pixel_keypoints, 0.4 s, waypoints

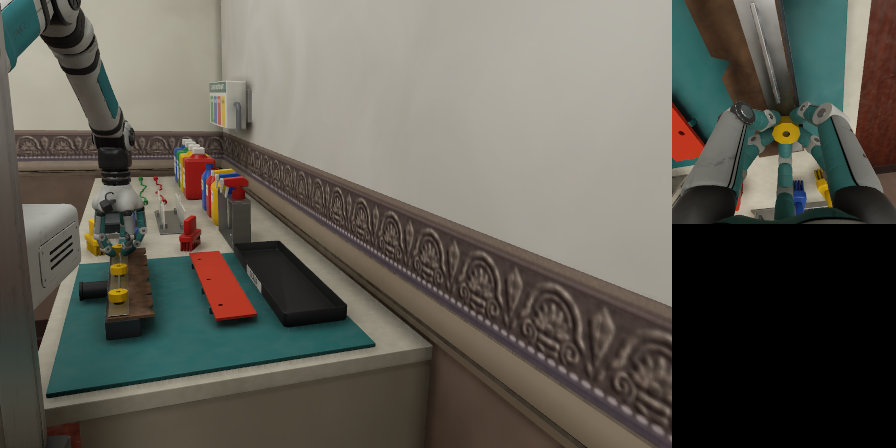R -489 55 1188, -3 97 23, -71 -19 68, 23, tips 0 -20 145, 22 -6 146, 11 17 146, -9 15 142, -16 -5 145. Camera 411, 3 -97 -23

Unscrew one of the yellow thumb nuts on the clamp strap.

R280457498291535511278535484t500521487i464503476m486466473r515482484l527520475
